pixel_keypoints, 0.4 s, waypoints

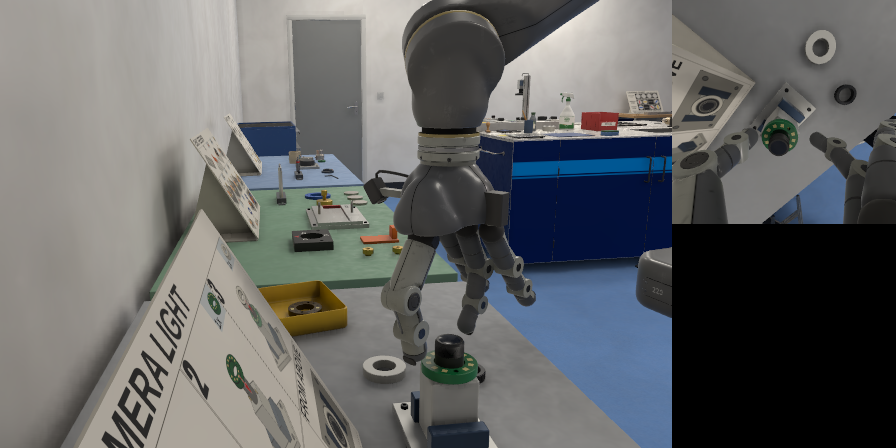R 113 109 596, 1 97 23, 72 -17 68, 70, tips 0 -47 176, 30 122 160, 0 46 178, -30 122 159. Base. Camera 376, -2 -97 -23

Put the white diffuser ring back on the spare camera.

R571485637552650624585611636t500500500i500504497m500500500r500503497
